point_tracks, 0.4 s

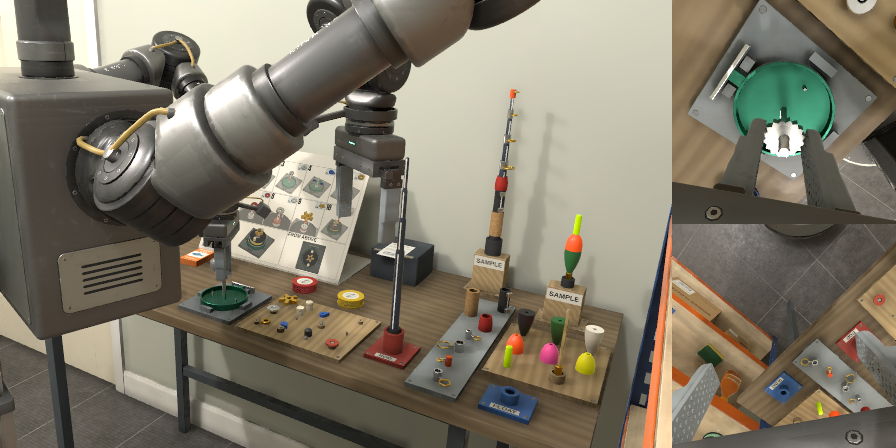R 38 -5 821, -4 95 30, -44 -29 85, 110. L -234 98 1260, -3 95 31, -8 31 -95, 30. Camera 561, 4 -95 -31
0: (368.1, 130.9, 0.784)
1: (387.5, 233.8, 0.765)
2: (341.5, 206.3, 0.876)
10: (220.8, 215.1, 1.222)
11: (219.3, 274.7, 1.236)
12: (225.5, 265.6, 1.283)

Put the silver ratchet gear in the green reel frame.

0: (368.4, 131.0, 0.784)
1: (387.7, 233.9, 0.765)
2: (341.7, 206.4, 0.876)
10: (221.4, 233.3, 1.235)
11: (221.7, 289.2, 1.262)
12: (224.4, 285.1, 1.283)
